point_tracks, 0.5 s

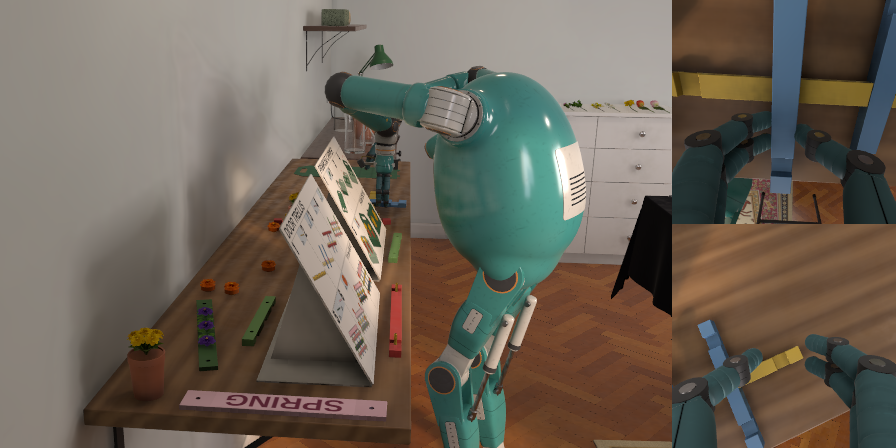R 118 -200 2478, -38 80 46, 45 -27 85, 39, tips 0 -29 145, 12 27 147, -12 27 147. L 144 -71 2316, -3 97 25, 10 -25 96, 16, tips 0 17 145, 12 -17 146, -12 -17 146. Base. Camera 582, 1 -96 -27
0: (385.7, 131.5, 2.423)
1: (366.9, 164.4, 2.452)
2: (374.3, 160.9, 2.503)
3: (0.000, -0.029, 0.145)
4: (0.012, 0.027, 0.147)
5: (-0.012, 0.027, 0.147)
10: (383.4, 161.8, 2.286)
11: (381.8, 198.8, 2.334)
12: (381.4, 201.3, 2.299)
13: (0.000, 0.017, 0.145)
14: (0.012, -0.017, 0.146)
15: (-0.012, -0.017, 0.146)
base: (0.000, 0.000, 0.000)

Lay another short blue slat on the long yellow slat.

10: (383.5, 165.3, 2.289)
11: (381.8, 202.8, 2.330)
12: (381.5, 204.3, 2.309)
13: (0.000, 0.001, 0.138)
14: (0.012, -0.004, 0.141)
15: (-0.012, -0.004, 0.141)
